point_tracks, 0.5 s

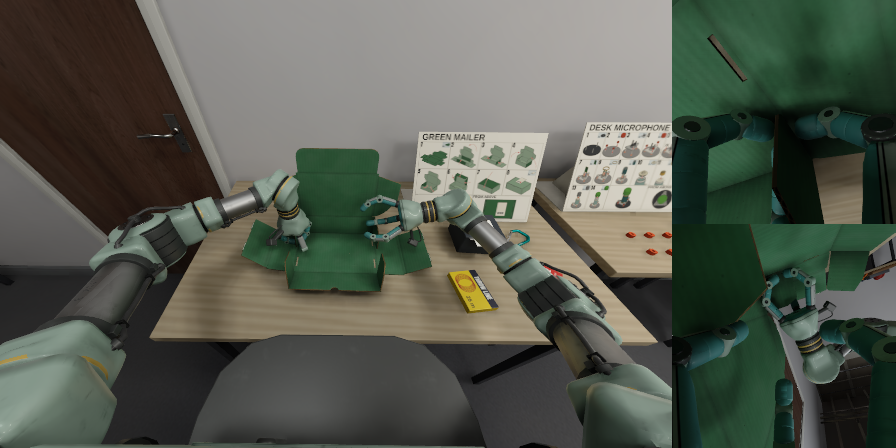R 93 -6 653, -95 17 27, -28 -7 -96, 69, tips 0 -43 146, 37 21 145, -37 21 145. L -118 63 738, 8 64 76, -100 2 8, 18, tips 0 19 132, 13 -9 132, -12 -9 132. Base. Head 1 45. Camera 1376, 0 -70 -71
0: (409.7, 213.8, 0.621)
1: (369.1, 222.1, 0.696)
2: (364.6, 219.8, 0.610)
3: (0.000, -0.043, 0.146)
4: (0.037, 0.021, 0.145)
5: (-0.037, 0.021, 0.145)
10: (290.8, 218.3, 0.647)
11: (293.5, 242.2, 0.740)
12: (304.7, 242.1, 0.737)
13: (0.000, 0.019, 0.132)
14: (0.013, -0.009, 0.132)
15: (-0.012, -0.009, 0.132)
base: (0.000, 0.000, 0.000)
head: (0.011, 0.790)

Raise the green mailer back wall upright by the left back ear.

0: (407.7, 218.1, 0.635)
1: (368.2, 226.7, 0.716)
2: (363.3, 223.5, 0.614)
3: (0.000, -0.066, 0.145)
4: (0.038, 0.021, 0.146)
5: (-0.037, 0.022, 0.146)
10: (292.3, 218.8, 0.642)
11: (291.5, 243.6, 0.734)
12: (307.2, 243.6, 0.731)
13: (0.000, 0.028, 0.133)
14: (0.017, -0.011, 0.132)
15: (-0.020, -0.011, 0.133)
head: (0.010, 0.790)
